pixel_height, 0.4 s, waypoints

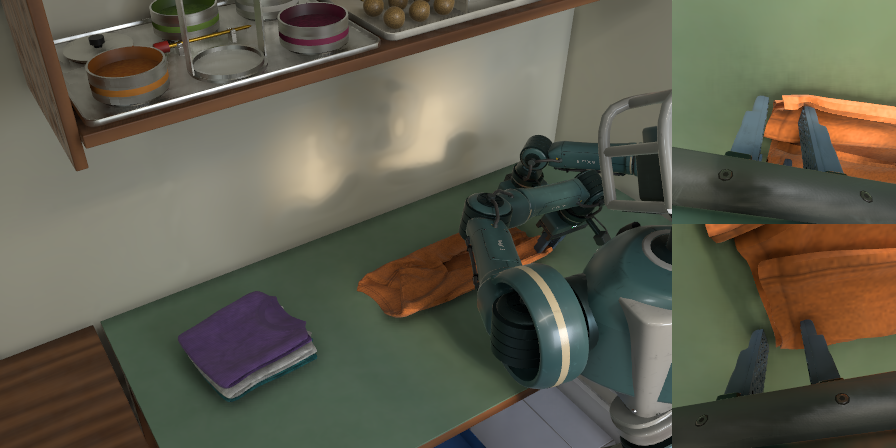R 367 1059 1429, -17 97 15, -86 -8 -50, 31. L 433 1058 1330, -25 92 30, -87 -7 -49, 29. Base. Camera 1075, -2 59 80, 100 4 0

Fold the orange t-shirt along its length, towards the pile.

R506221013498500502486 L544245014499500503488 B500500500
